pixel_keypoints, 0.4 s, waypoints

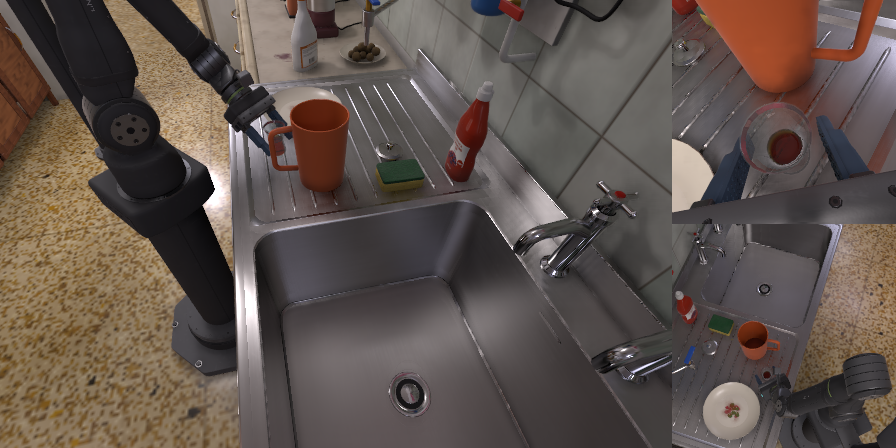R -135 -193 795, 64 73 23, -53 64 -55, 66. Camera 802, 1 -64 -77

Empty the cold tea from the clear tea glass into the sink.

R406314500445373478440380523
